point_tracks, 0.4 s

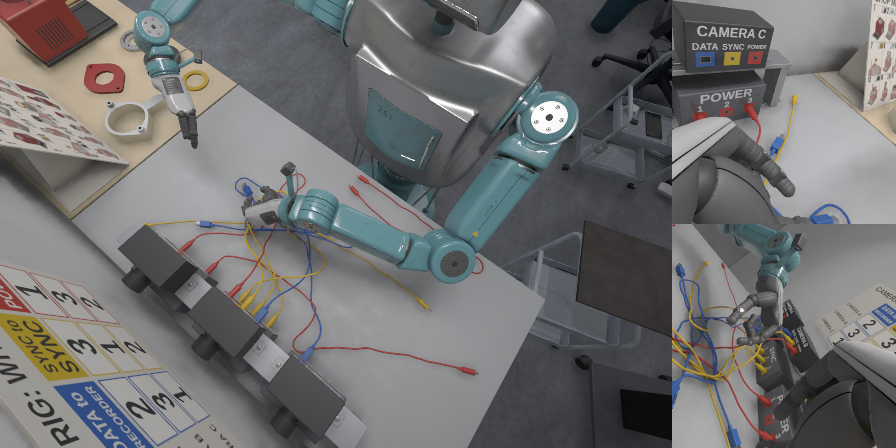R -342 -202 757, -7 71 70, 49 63 -60, 12, tips 15 28 124, 15 66 125, 6 43 74. L -189 -69 762, -31 -49 82, 82 -57 -2, 12, tips 15 -27 125, 16 -66 126, 6 -44 74. Base. Camera 809, 4 -37 -93
0: (177.5, 86.7, 0.673)
1: (189.6, 134.8, 0.766)
2: (192.5, 141.1, 0.747)
3: (0.015, 0.028, 0.124)
4: (0.015, 0.066, 0.125)
5: (0.006, 0.043, 0.074)
10: (262.4, 218.0, 0.664)
11: (261.4, 190.4, 0.762)
12: (250.5, 198.1, 0.762)
13: (0.015, -0.027, 0.125)
14: (0.016, -0.066, 0.126)
15: (0.006, -0.044, 0.074)
base: (0.000, 0.000, 0.000)

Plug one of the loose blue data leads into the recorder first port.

0: (188.6, 79.7, 0.691)
1: (185.3, 130.5, 0.761)
2: (194.8, 135.3, 0.752)
10: (252.3, 214.4, 0.734)
11: (252.3, 189.7, 0.832)
12: (242.3, 196.8, 0.832)
14: (0.015, -0.066, 0.126)
